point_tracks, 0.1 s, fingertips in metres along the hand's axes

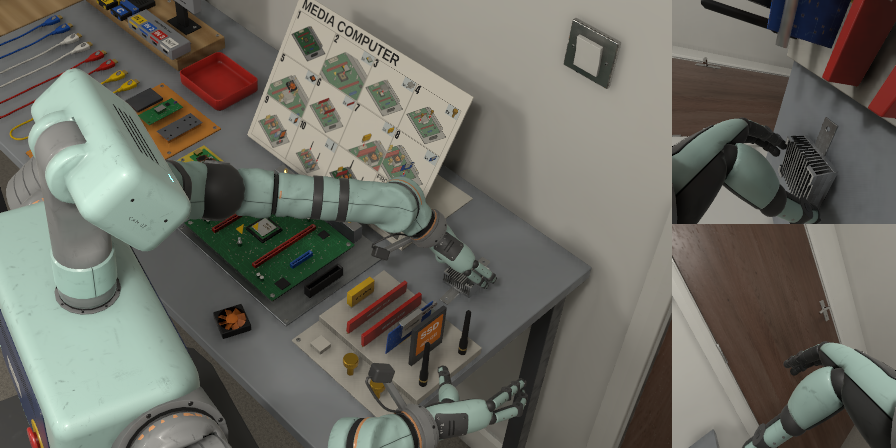R 184 198 1270, 34 -39 86, 94 16 -30, 81, tips 13 -10 103, 18 89 104, 3 90 105. L 221 79 1700, 33 30 89, -76 -48 44, 68, tips 12 1 105, 18 -79 106, 4 -80 106. Base. Camera 1306, 1 -69 -72
0: (457.7, 432.8, 1.167)
1: (441.5, 371.0, 1.285)
2: (519.6, 387.5, 1.255)
3 thumb: (0.013, -0.010, 0.103)
4 index: (0.018, 0.089, 0.104)
5 middle: (0.003, 0.090, 0.105)
10: (449.2, 249.9, 1.593)
11: (444.7, 256.5, 1.720)
12: (487.0, 282.4, 1.681)
13 thumb: (0.012, 0.001, 0.105)
14 index: (0.018, -0.079, 0.106)
15 middle: (0.004, -0.080, 0.106)
base: (0.000, 0.000, 0.000)

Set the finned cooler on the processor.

0: (457.7, 432.9, 1.167)
1: (441.5, 371.1, 1.285)
2: (519.6, 387.6, 1.255)
10: (448.7, 254.3, 1.600)
11: (446.0, 261.6, 1.725)
12: (484.5, 285.2, 1.689)
13 thumb: (0.012, -0.004, 0.105)
14 index: (0.018, -0.075, 0.106)
15 middle: (0.004, -0.075, 0.106)
